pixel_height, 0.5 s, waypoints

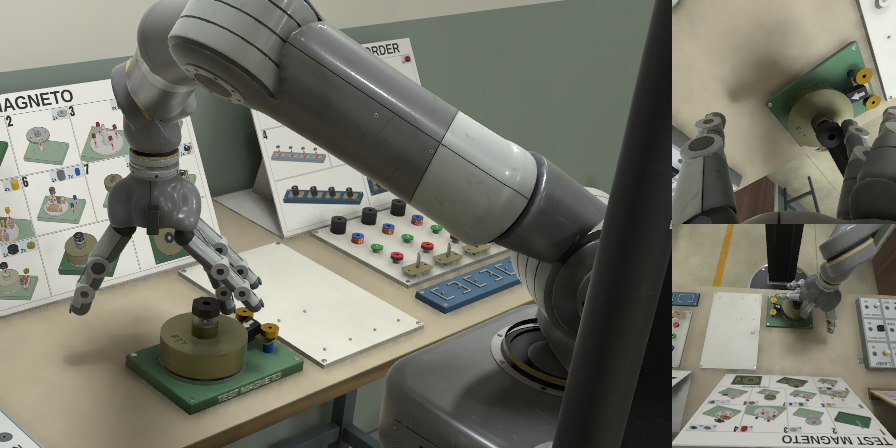R -154 685 1261, 5 100 0, 99 -5 11, 152, tips 0 -93 176, 30 125 157, 0 92 178, -30 124 157. Camera 778, 5 40 91, 99 -11 0

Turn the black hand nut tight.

R125311091500500500497t500501500i500500500m500496502r500499501
